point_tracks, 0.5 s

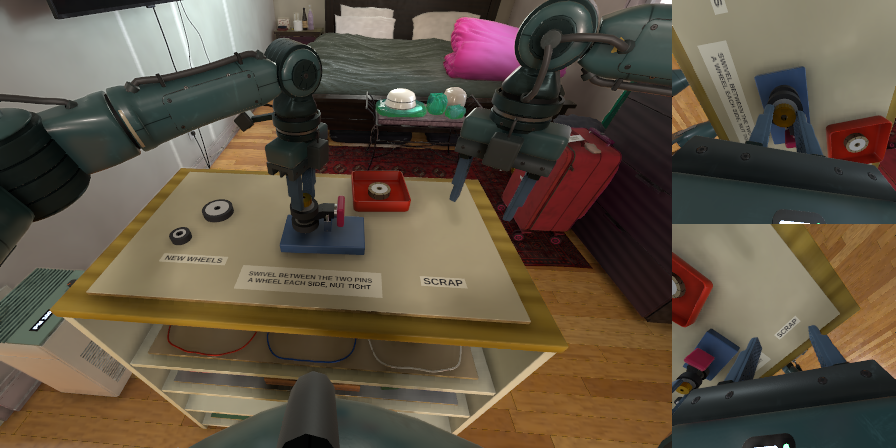R 218 -34 418, 0 74 67, 81 39 -44, 67. L -59 -48 506, -1 74 68, 44 -60 66, 29. Base. Head -4 42. Camera 413, 0 -74 -67
0: (516.2, 120.5, 0.337)
1: (452.5, 190.1, 0.437)
2: (513.1, 211.1, 0.399)
10: (297.0, 132.8, 0.424)
11: (309.3, 189.2, 0.522)
12: (295.1, 204.0, 0.489)
base: (0.000, 0.000, 0.000)
head: (-0.069, 0.735)

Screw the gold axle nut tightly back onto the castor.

0: (516.4, 120.6, 0.337)
1: (452.6, 190.1, 0.437)
2: (513.1, 211.2, 0.399)
10: (297.3, 132.9, 0.426)
11: (314.7, 196.4, 0.507)
12: (290.1, 196.4, 0.506)
